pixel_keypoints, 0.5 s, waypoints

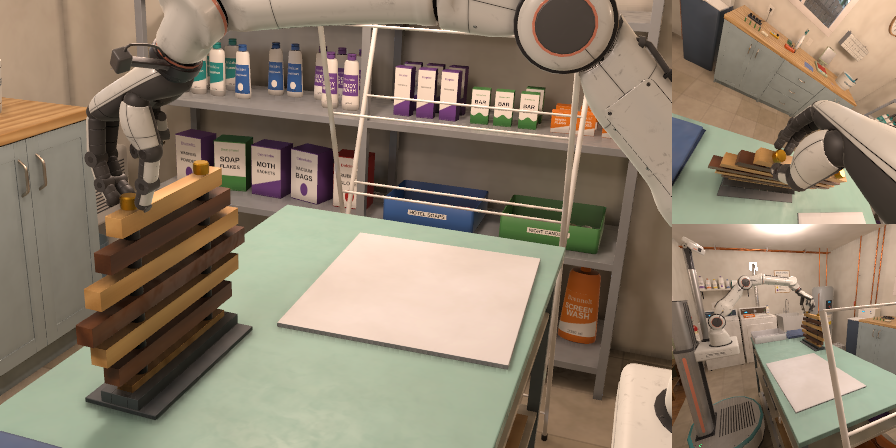R -278 -42 1114, -1 94 35, -79 -22 57, 25, tips 21 43 177, 34 89 178, 9 89 178, -14 61 80, -32 59 73. Base. Camera 664, 2 -94 -34

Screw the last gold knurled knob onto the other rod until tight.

R291322501313454511278452490t500500500i499501500m500501500r501495511l501495510 B500500500
